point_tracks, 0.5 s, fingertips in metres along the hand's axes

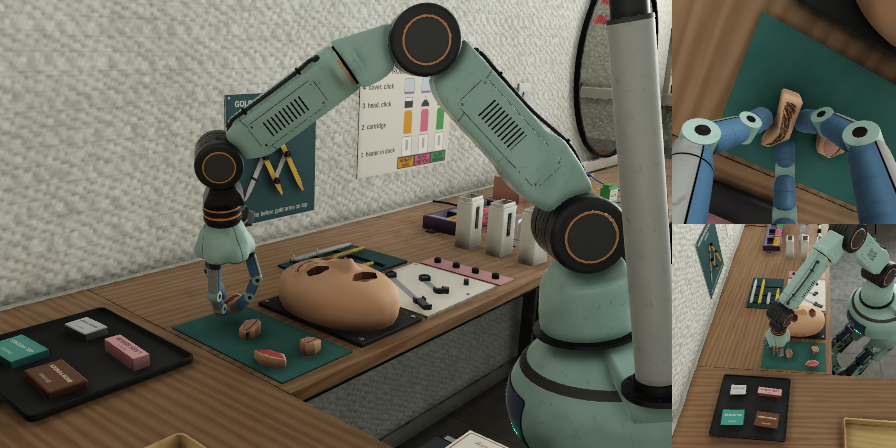R -177 129 1159, 0 90 43, 68 32 -66, 20, tips 0 -19 147, 14 9 146, -15 10 146. Camera 466, 3 -97 -26
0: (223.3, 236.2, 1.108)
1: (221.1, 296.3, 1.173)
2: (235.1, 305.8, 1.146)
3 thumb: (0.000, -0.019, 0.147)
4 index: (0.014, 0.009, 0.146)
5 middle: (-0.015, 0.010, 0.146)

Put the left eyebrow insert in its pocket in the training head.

0: (246.4, 194.7, 1.143)
1: (263.2, 257.3, 1.198)
2: (261.2, 263.6, 1.174)
3 thumb: (0.000, -0.010, 0.143)
4 index: (0.011, 0.004, 0.144)
5 middle: (-0.008, 0.001, 0.143)
